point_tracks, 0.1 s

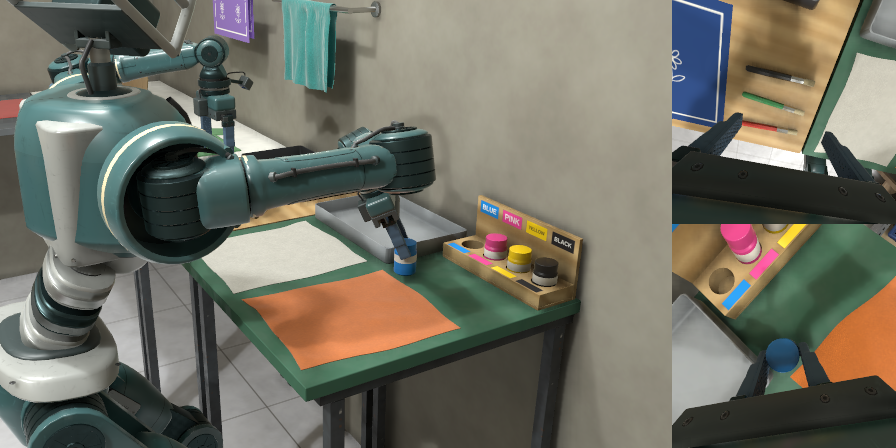R 127 43 1369, 42 86 30, -9 37 -93, 41. L -260 -168 1610, 0 93 36, 52 31 -79, 110. Base. Camera 1387, 0 -93 -36
0: (377.3, 190.0, 1.333)
1: (402.9, 239.6, 1.397)
2: (402.8, 252.3, 1.341)
10: (214.0, 92.5, 1.566)
11: (229.2, 153.7, 1.558)
12: (205.9, 140.3, 1.661)
base: (0.000, 0.000, 0.000)

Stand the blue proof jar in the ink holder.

0: (377.3, 187.9, 1.332)
1: (402.9, 238.3, 1.393)
2: (402.9, 249.7, 1.343)
